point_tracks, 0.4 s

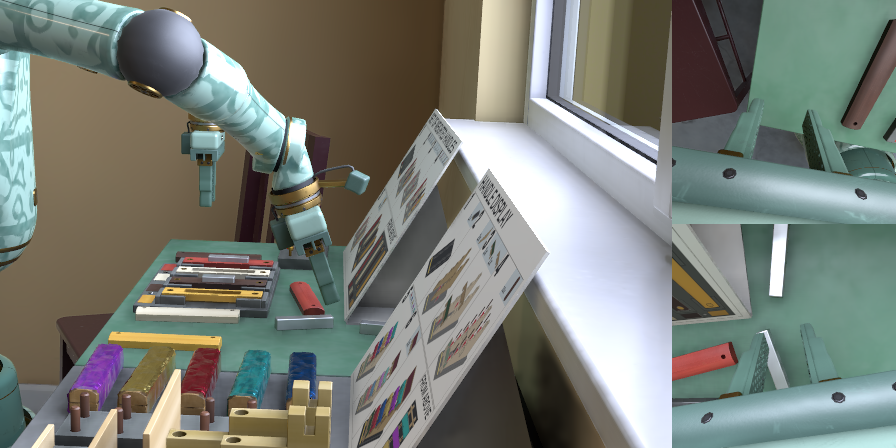R -10 89 1507, 30 92 25, 12 23 -97, 33. L -227 -47 1978, -3 98 21, -1 21 -98, 40. Camera 460, 4 -98 -21
0: (299.3, 206.7, 1.476)
1: (325.1, 283.5, 1.532)
2: (329.4, 294.7, 1.481)
10: (207.1, 128.6, 1.953)
11: (204.3, 199.4, 1.949)
12: (208.6, 192.9, 2.008)

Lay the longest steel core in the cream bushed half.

0: (347.9, 216.0, 1.467)
1: (380.7, 289.0, 1.524)
2: (388.7, 299.9, 1.473)
10: (207.2, 128.6, 1.953)
11: (204.3, 199.4, 1.949)
12: (208.6, 192.9, 2.008)
